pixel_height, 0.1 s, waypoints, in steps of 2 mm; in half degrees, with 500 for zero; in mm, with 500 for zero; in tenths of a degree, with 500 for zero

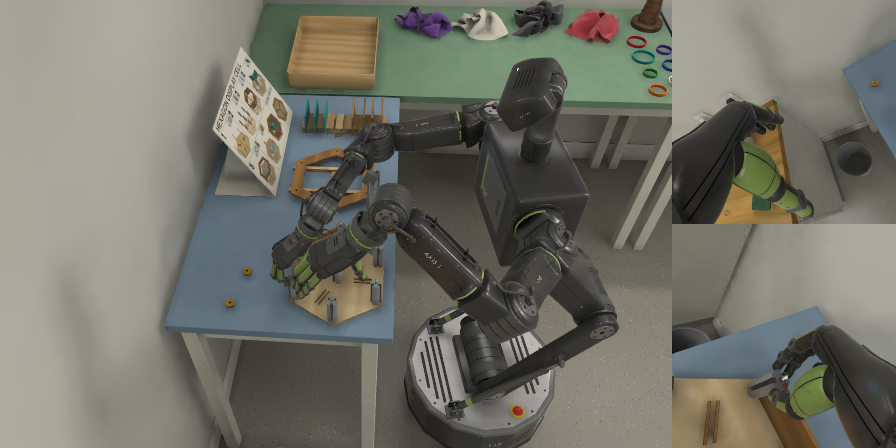R -151 1265 948, 0 100 0, -89 0 -45, 21, tips 15 28 124, 25 64 126, 6 64 125, -10 40 62, -21 39 56. L -36 920 685, 1 100 0, 100 -1 9, 96, tips 15 12 123, 21 -106 124, 4 -106 125, -13 -107 122, -28 -104 102. Base. Camera 2207, -2 75 67, 100 3 0

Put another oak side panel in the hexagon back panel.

R291277471500501500486t502517495i498490497m500493497r500500498l501500499 L330278643500500501500 B501500500
